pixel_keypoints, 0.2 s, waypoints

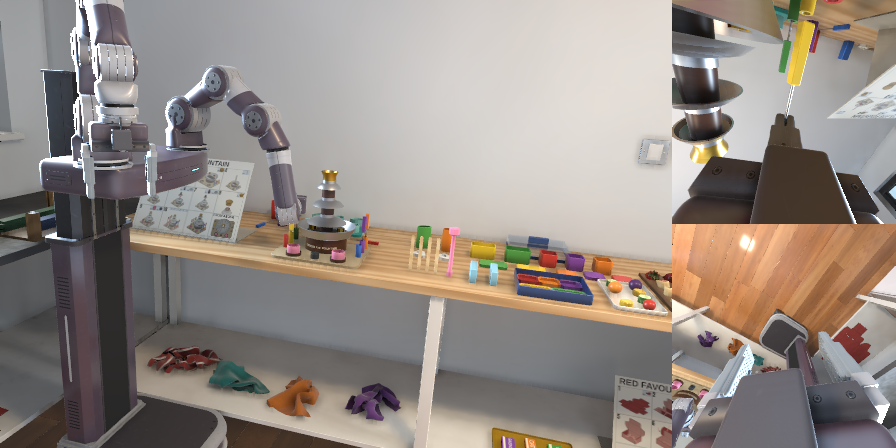R -399 -64 947, -6 96 26, -87 8 -48, 94. L -142 -88 1682, -2 -26 97, -100 -6 -3, 2. Base. Camera 1337, 6 -97 -25

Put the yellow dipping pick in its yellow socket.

R283350500 L454463500455453501459453501 B500500500
